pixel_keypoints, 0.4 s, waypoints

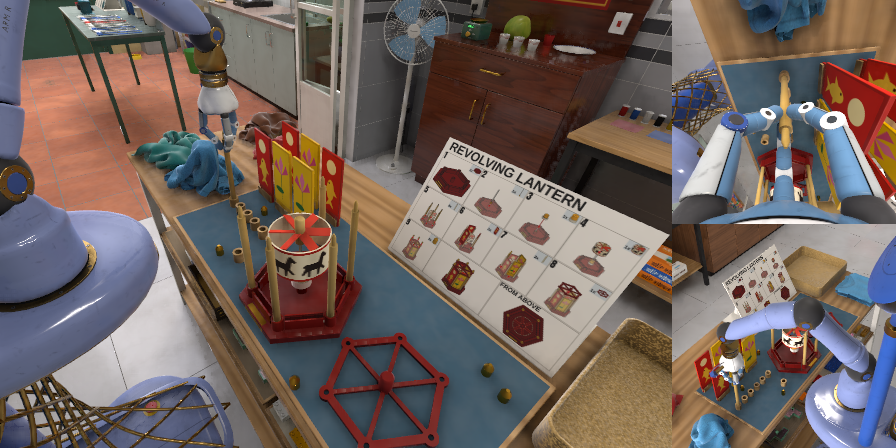R -279 -199 888, -4 79 62, 100 1 6, 8, tips 0 -10 146, 11 6 146, -12 7 146. Base. Camera 1396, 4 -79 -62

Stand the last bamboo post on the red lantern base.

R379294483383368484391368484t500514493i482490488m518489489 B500500500
